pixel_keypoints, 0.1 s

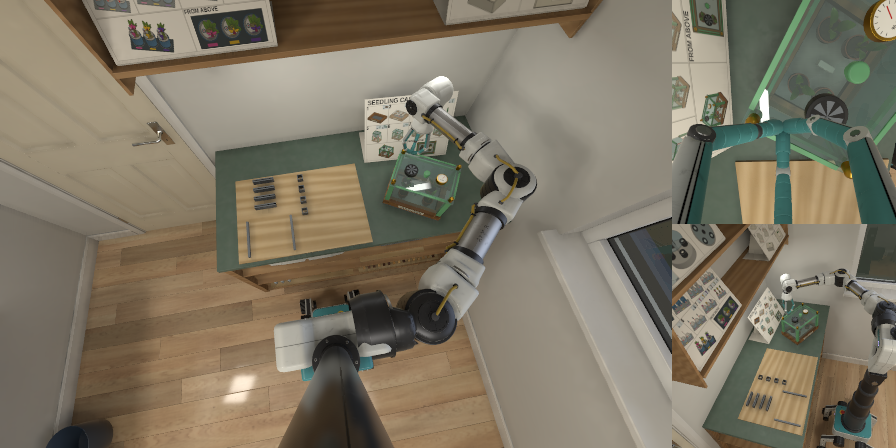R 311 -298 1098, 1 36 93, -36 87 -34, 0, tips 0 -7 199, 5 1 200, -5 1 200. Base. Camera 1164, -1 -36 -93

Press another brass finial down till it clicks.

R578349510571377509570383509t500504498i494496497m506496497 B500500500
